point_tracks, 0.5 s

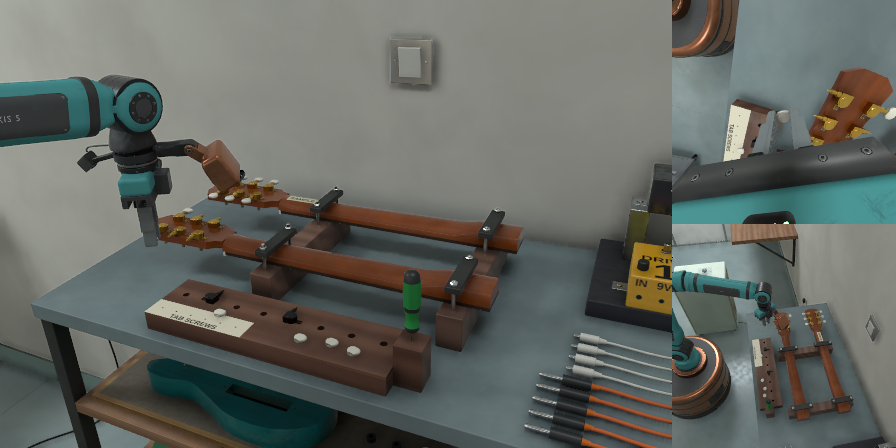R -309 20 1035, 5 91 42, -10 -41 91, 18. Base. Camera 555, -4 -91 -42
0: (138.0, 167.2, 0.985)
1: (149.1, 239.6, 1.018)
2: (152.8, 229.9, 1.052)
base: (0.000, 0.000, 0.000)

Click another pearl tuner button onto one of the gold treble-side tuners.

0: (133.4, 160.4, 1.002)
1: (148.6, 230.4, 1.039)
2: (144.0, 223.9, 1.065)
